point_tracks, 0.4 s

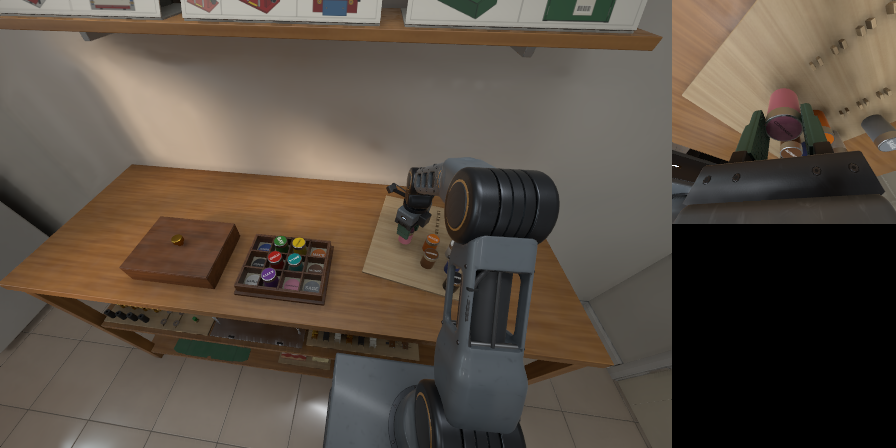R 224 16 784, 1 66 75, 73 -51 45, 40. Base. Camera 1569, 0 -66 -75
0: (415.9, 200.0, 0.694)
1: (401.0, 233.4, 0.770)
2: (412.6, 223.2, 0.797)
base: (0.000, 0.000, 0.000)

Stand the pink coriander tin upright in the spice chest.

0: (391.1, 199.6, 0.644)
1: (382.7, 231.9, 0.729)
2: (386.5, 227.5, 0.740)
